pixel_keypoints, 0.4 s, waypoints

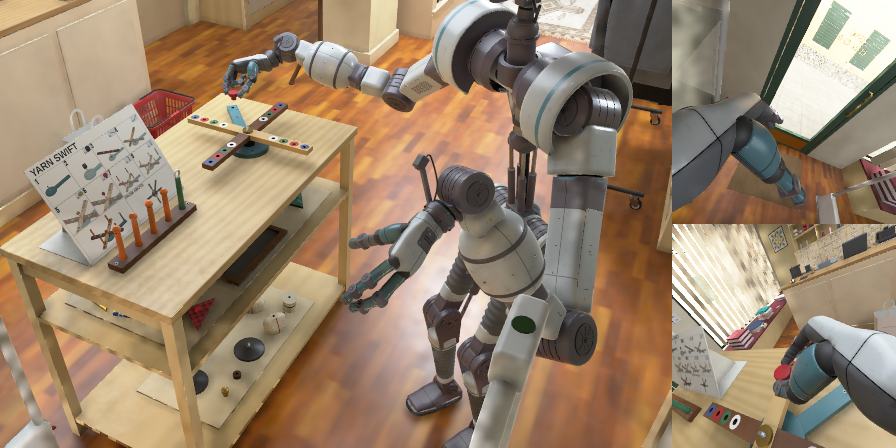R -349 -454 2262, -32 91 -27, -93 -25 27, 15, tips 21 33 153, 23 82 154, 9 56 79. L 35 85 1209, -82 37 43, 7 -68 73, 119, tips 21 14 152, 30 -130 154, 6 -130 154. Base. Camera 1182, 1 -80 -61

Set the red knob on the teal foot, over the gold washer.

R411258501401303502396301500t501512497i502487497m500500500 L574531501519527501515609501t500500500i500500500m500500500 B499504495
